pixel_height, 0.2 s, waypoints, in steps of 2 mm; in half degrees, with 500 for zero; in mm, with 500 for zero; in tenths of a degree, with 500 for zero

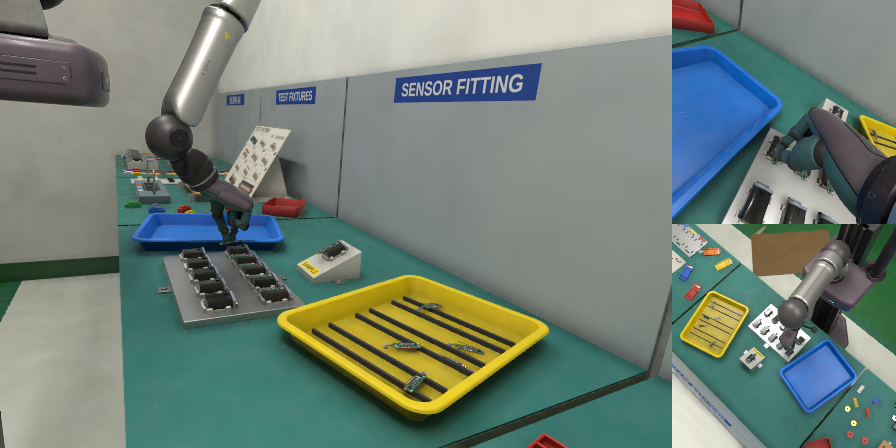R -201 238 838, -6 98 20, 88 -4 48, 0, tips 14 41 125, 17 52 126, 7 45 65, -10 42 58, -21 41 53. Base. Camera 1096, 2 23 97, 100 -7 0

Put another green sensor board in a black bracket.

R229235429t501507498i501494498m500500500r500500500l500500500 B500500500
